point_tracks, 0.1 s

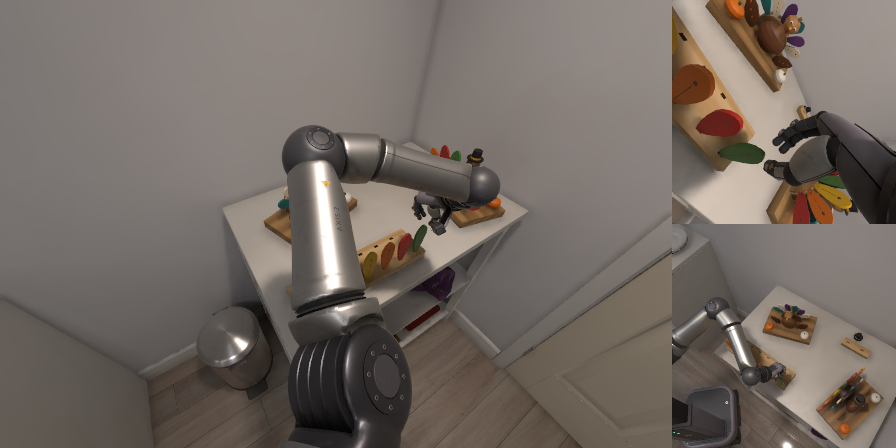R 226 -13 654, 22 59 78, -53 -60 60, 19, tips 13 24 104, 20 55 105, 5 55 105, -9 34 56. Base. Head -78 45. Camera 1454, 0 -71 -71
0: (428.0, 183.8, 0.561)
1: (431.1, 222.2, 0.643)
2: (419.8, 213.2, 0.666)
3: (0.013, 0.024, 0.104)
4: (0.020, 0.055, 0.105)
5: (0.005, 0.055, 0.105)
6: (-0.009, 0.034, 0.056)
base: (0.000, 0.000, 0.000)
head: (-1.357, 0.785)

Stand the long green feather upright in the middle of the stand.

0: (425.3, 192.0, 0.578)
1: (428.6, 228.4, 0.660)
2: (417.5, 219.4, 0.683)
3: (0.012, 0.024, 0.104)
5: (0.006, 0.055, 0.106)
